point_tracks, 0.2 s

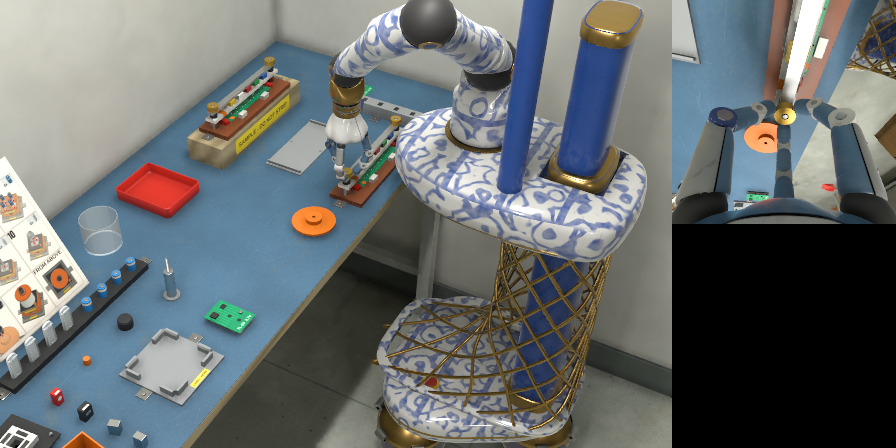R 22 -122 2004, 0 77 64, 68 47 -57, 27, tips 0 -20 146, 19 11 147, -19 11 147. Base. Camera 1275, 0 -77 -64
0: (345.5, 122.3, 1.928)
1: (338.0, 163.5, 2.018)
2: (352.4, 172.6, 1.991)
3: (0.000, -0.020, 0.146)
4: (0.019, 0.011, 0.147)
5: (-0.019, 0.011, 0.147)
base: (0.000, 0.000, 0.000)

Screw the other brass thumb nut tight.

0: (345.9, 122.1, 1.927)
1: (336.9, 162.5, 2.019)
2: (354.4, 173.1, 1.988)
3: (0.000, -0.024, 0.146)
4: (0.023, 0.013, 0.146)
5: (-0.022, 0.013, 0.146)
